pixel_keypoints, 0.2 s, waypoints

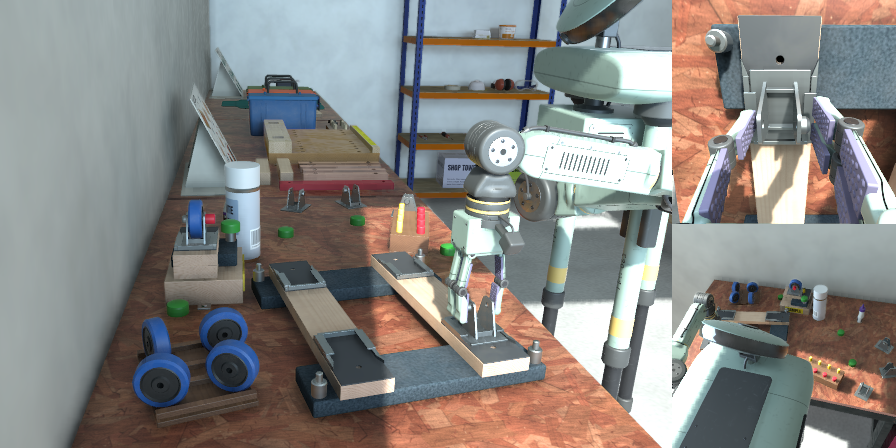R 216 124 982, -3 95 31, -95 7 -30, 52. Base. Camera 513, 3 -95 -31

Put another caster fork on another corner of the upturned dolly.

R646503498 B500500500
